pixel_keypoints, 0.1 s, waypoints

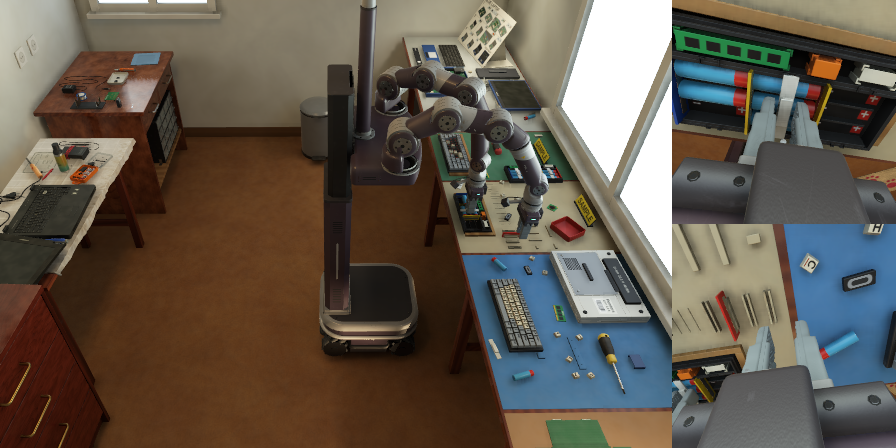R 677 32 1991, -1 74 67, 2 67 -74, 24. L 537 -65 2190, -1 75 66, 2 66 -75, 20. Base. Camera 1435, 0 -75 -66

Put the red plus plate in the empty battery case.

R692473500682505500685518500 L638437497634478496631466500 B499500500
